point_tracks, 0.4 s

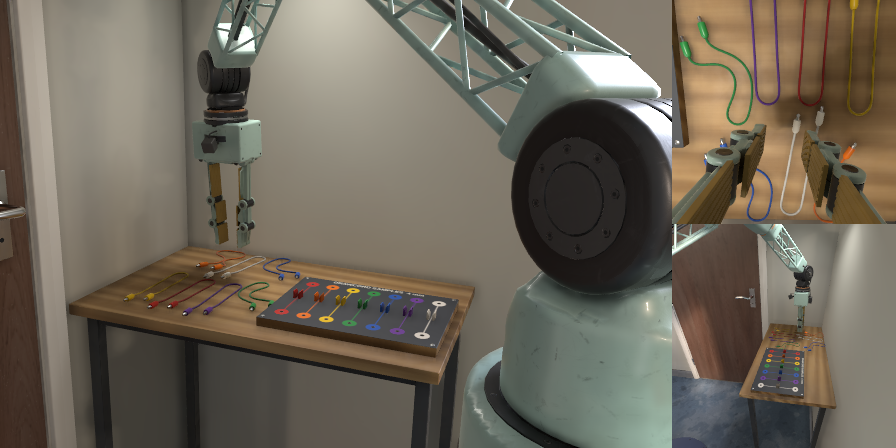R -222 20 1387, 0 96 28, -89 -13 44, 44. Base. Camera 1284, 3 -97 -25
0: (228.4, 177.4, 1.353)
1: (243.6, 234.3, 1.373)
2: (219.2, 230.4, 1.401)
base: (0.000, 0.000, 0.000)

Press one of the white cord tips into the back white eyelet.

0: (232.5, 195.5, 1.400)
1: (242.5, 249.0, 1.429)
2: (228.3, 246.0, 1.447)
